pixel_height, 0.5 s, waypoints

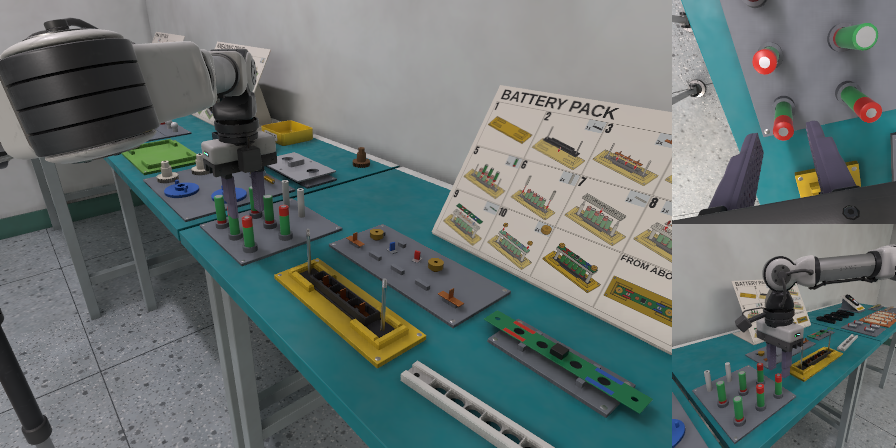R -160 323 714, 0 100 -1, 81 0 59, 38. Base. Camera 409, -1 45 89, 100 1 0

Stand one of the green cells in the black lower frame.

R247222055500500500500
